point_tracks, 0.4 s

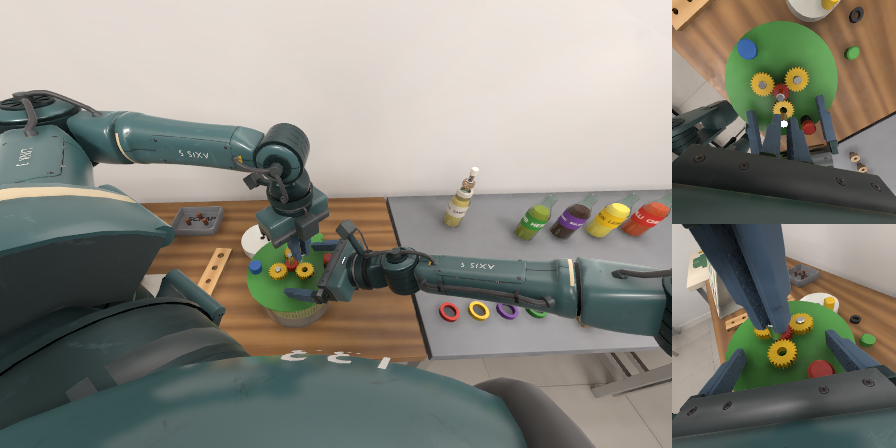R -64 92 525, -82 8 56, 37 -68 64, 110. L -67 52 484, 1 70 72, 74 -48 46, 10. Base. Head 34 46. Camera 1413, 0 -70 -72
0: (354.4, 268.3, 0.457)
1: (289.1, 293.9, 0.483)
2: (317.3, 244.2, 0.566)
10: (291.6, 202.8, 0.397)
11: (306.0, 246.0, 0.490)
12: (293.5, 254.3, 0.477)
base: (0.000, 0.000, 0.000)
head: (0.600, 0.799)

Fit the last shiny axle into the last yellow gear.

0: (354.4, 268.6, 0.458)
1: (289.2, 294.1, 0.484)
2: (317.3, 244.5, 0.567)
10: (294.9, 214.7, 0.415)
11: (306.4, 255.5, 0.506)
12: (298.1, 261.1, 0.496)
